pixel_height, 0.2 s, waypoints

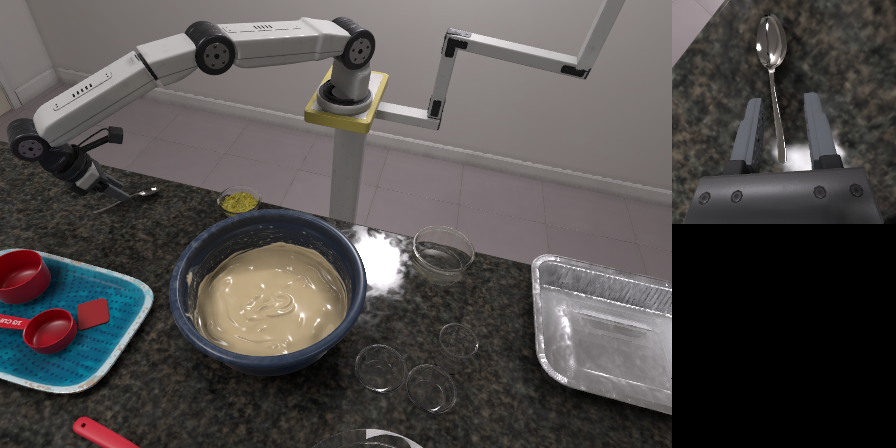R -407 614 679, 44 84 31, 58 0 -82, 30. Camera 658, 4 71 70, 100 -6 0

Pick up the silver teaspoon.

R114188043499503502500
